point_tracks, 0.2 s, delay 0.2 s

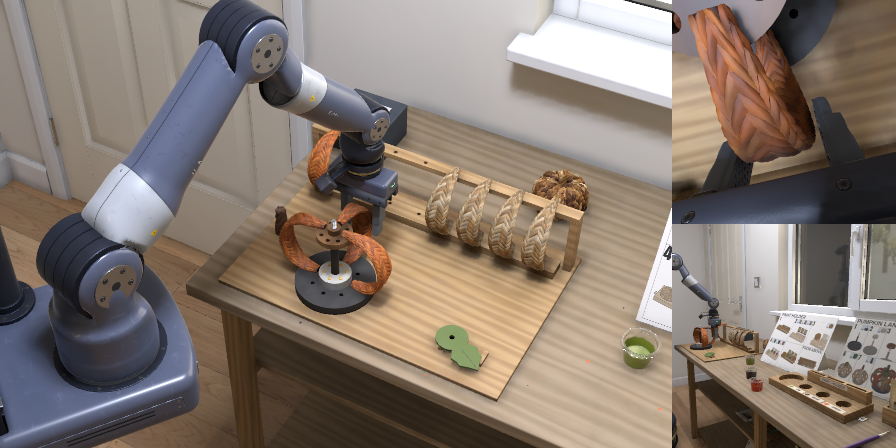R 47 -3 1909, 2 73 68, -86 -33 39, 47. Base. Camera 2115, -2 -73 -68
0: (361.7, 168.0, 1.828)
1: (378.8, 227.6, 1.896)
2: (345.3, 214.8, 1.922)
base: (0.000, 0.000, 0.000)

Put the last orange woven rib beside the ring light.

0: (365.3, 154.3, 1.820)
1: (382.3, 214.6, 1.889)
2: (348.5, 202.1, 1.914)
